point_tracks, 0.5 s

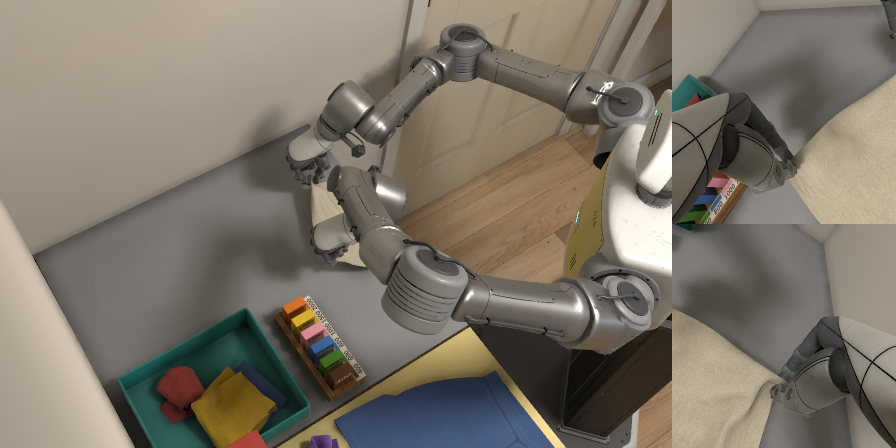R -50 -98 1747, 12 49 86, -97 24 0, 0, tips 18 44 133, 17 60 134, 7 48 68, -11 47 60. L 0 59 1633, 12 49 86, 98 -20 -2, 0, tips 18 -44 133, 18 -58 134, 7 -48 68, -11 -46 60. Base. Camera 1504, 6 -52 -85
0: (303.5, 147.1, 1.643)
1: (316.4, 177.2, 1.747)
2: (307.5, 179.4, 1.747)
3: (0.018, 0.044, 0.133)
4: (0.017, 0.060, 0.134)
5: (0.007, 0.048, 0.068)
6: (-0.011, 0.047, 0.060)
10: (327.8, 223.1, 1.530)
11: (339.9, 251.0, 1.633)
12: (330.4, 252.9, 1.633)
13: (0.018, -0.044, 0.133)
14: (0.018, -0.058, 0.134)
15: (0.007, -0.048, 0.068)
16: (-0.011, -0.046, 0.060)
base: (0.000, 0.000, 0.000)

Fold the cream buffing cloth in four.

0: (286.8, 147.2, 1.635)
1: (300.3, 178.6, 1.738)
2: (291.3, 180.0, 1.739)
3: (0.019, 0.061, 0.126)
4: (0.020, 0.044, 0.127)
6: (-0.011, 0.046, 0.061)
10: (300.6, 225.2, 1.519)
11: (314.2, 254.3, 1.621)
12: (304.4, 255.4, 1.622)
13: (0.019, -0.059, 0.127)
14: (0.021, -0.042, 0.127)
16: (-0.011, -0.045, 0.061)
